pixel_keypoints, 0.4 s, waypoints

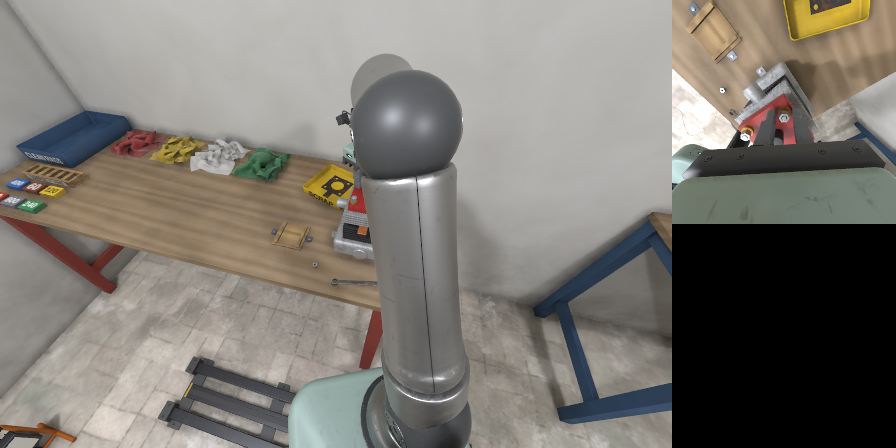R 71 -119 722, 0 67 75, 71 -53 47, 24. Head -10 48. Camera 680, 0 -66 -75

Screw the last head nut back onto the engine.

R528360461518430461530416470 E499500
